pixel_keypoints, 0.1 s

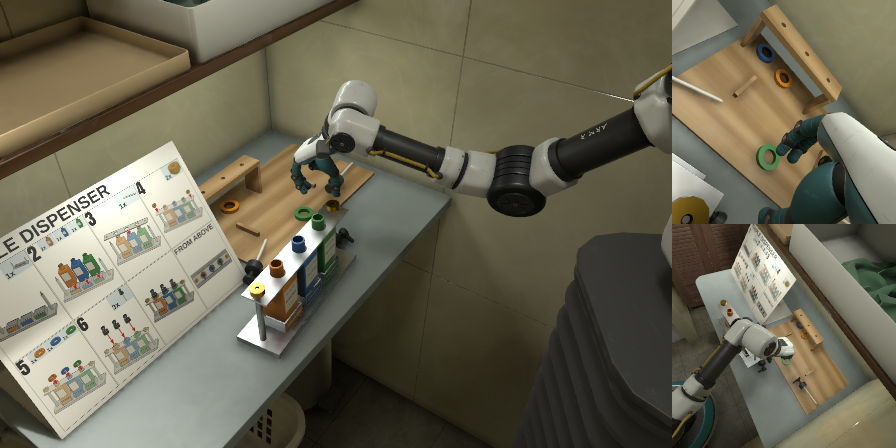R -33 -73 1190, 17 74 65, -89 -17 43, 54, tips 14 12 125, 24 81 125, 7 81 125, -10 40 66, -22 39 60. Base. Camera 808, 0 -77 -63

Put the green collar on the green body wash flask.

R466383537489457541455448532t500499500i500501500m499500500r500500499l500500500 B500500500
